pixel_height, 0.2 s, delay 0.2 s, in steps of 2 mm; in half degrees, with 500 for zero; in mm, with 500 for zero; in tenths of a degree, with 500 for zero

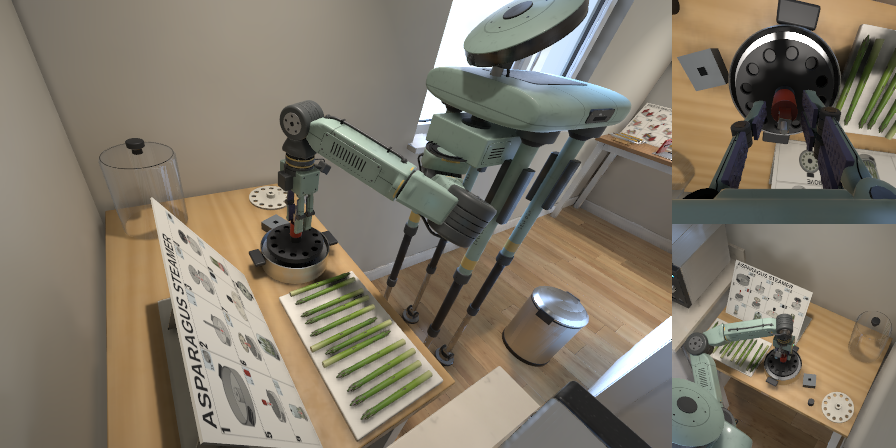R -43 445 614, 0 100 0, 64 0 -77, 42. Base. Camera 1423, 7 59 81, 99 -12 0

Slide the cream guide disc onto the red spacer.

R295192522500500500509 B500500500
